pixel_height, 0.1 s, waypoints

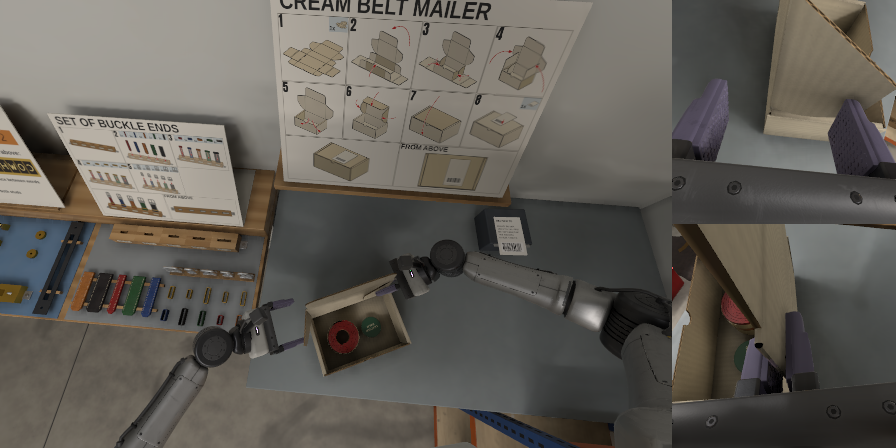R 107 734 117, -85 42 -32, -35 0 94, 7. L -102 733 40, 86 42 28, 31 0 -95, 80. Base. Head -8 69. Camera 887, 0 93 36, 100 0 0

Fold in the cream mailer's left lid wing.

R379288153500501499493 L304321154500496501489 B500500501 E501500
